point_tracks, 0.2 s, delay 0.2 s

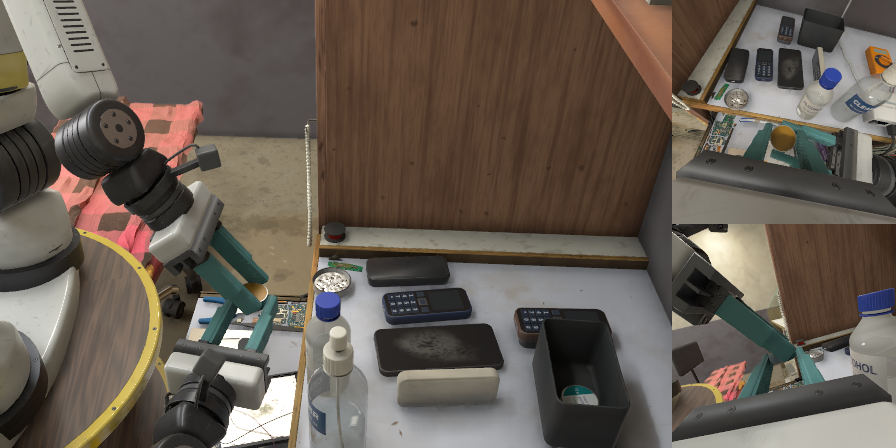R -108 104 916, 23 -58 78, 97 14 -19, 40. L -106 84 903, 59 68 43, -10 60 -80, 40. Camera 834, 0 -80 -60
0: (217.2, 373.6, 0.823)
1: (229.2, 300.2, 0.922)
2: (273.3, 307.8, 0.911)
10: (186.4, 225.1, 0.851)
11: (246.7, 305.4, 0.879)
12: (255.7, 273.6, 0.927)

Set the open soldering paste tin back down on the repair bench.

0: (217.2, 374.1, 0.822)
1: (222.2, 299.3, 0.923)
2: (280.5, 309.4, 0.908)
10: (185.7, 225.4, 0.851)
11: (247.4, 302.7, 0.883)
12: (255.0, 275.9, 0.923)
